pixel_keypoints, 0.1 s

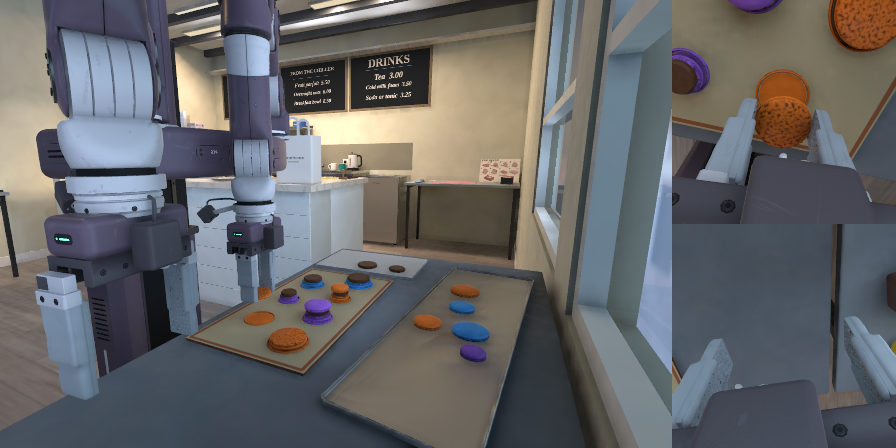R -176 109 316, 1 98 18, -36 17 -92, 94. L -135 114 618, 1 98 18, -37 17 -92, 44. Base. Camera 285, 0 -98 -18

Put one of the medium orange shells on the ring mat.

R290482498353641498240736498 L420496499413605503432588495
